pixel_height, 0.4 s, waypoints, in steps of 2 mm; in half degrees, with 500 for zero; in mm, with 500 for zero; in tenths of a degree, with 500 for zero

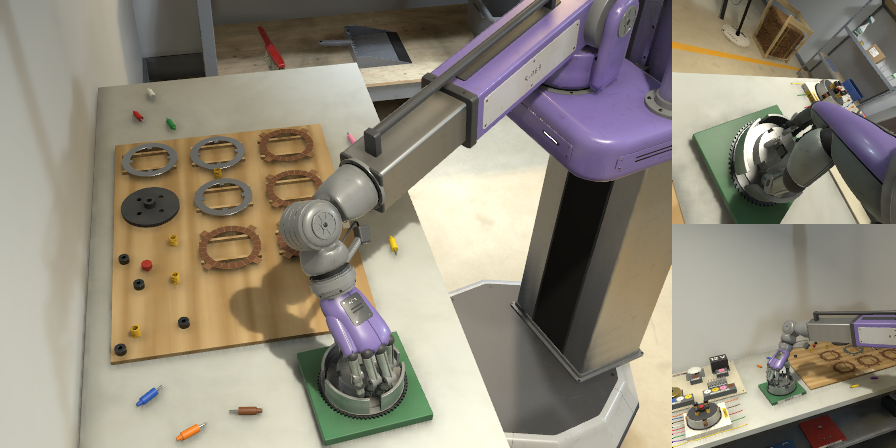R 43 934 736, -5 100 -2, 67 2 -74, 69, tips 15 5 123, 21 89 123, 4 90 123, -13 82 119, -28 83 106. Base. Camera 1847, 0 67 74, 100 0 0

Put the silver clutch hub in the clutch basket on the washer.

R364366456500500500502t500499500i500501500m500501500r500501500l500501500 B500500500
